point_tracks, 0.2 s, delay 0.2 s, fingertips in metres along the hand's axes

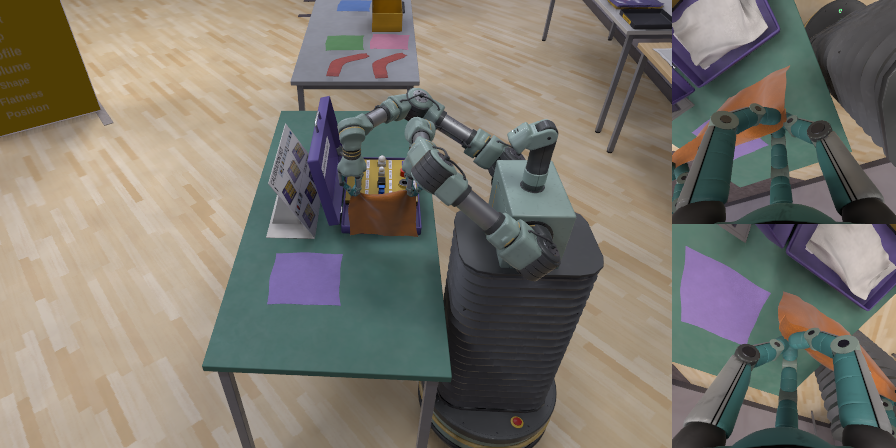R 57 -109 1754, 4 75 66, 100 2 -8, 0, tips 0 0 146, 14 7 139, 0 9 147. L 266 -106 1737, 3 75 66, 100 2 -8, 0, tips 0 0 146, 13 -5 139, -1 -9 147. Base. Camera 1354, -4 -75 -66
0: (351.0, 161.9, 1.675)
1: (348.6, 191.1, 1.755)
2: (354.5, 191.2, 1.753)
3 thumb: (0.000, 0.000, 0.146)
4 index: (0.014, 0.007, 0.139)
5 middle: (0.000, 0.009, 0.147)
10: (416.3, 162.1, 1.658)
11: (416.8, 191.6, 1.736)
12: (410.8, 191.5, 1.738)
13 thumb: (0.000, 0.000, 0.146)
14 index: (0.013, -0.005, 0.139)
15 middle: (-0.001, -0.009, 0.147)
base: (0.000, 0.000, 0.000)

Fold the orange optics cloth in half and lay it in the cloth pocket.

0: (351.0, 162.3, 1.674)
1: (344.4, 191.4, 1.755)
2: (358.8, 191.6, 1.751)
3 thumb: (0.000, 0.028, 0.125)
4 index: (-0.001, -0.001, 0.130)
5 middle: (0.034, -0.019, 0.111)
10: (416.3, 162.4, 1.656)
11: (421.0, 192.0, 1.733)
12: (406.5, 191.7, 1.737)
13 thumb: (0.000, -0.029, 0.124)
14 index: (-0.001, 0.001, 0.131)
15 middle: (0.032, 0.019, 0.111)
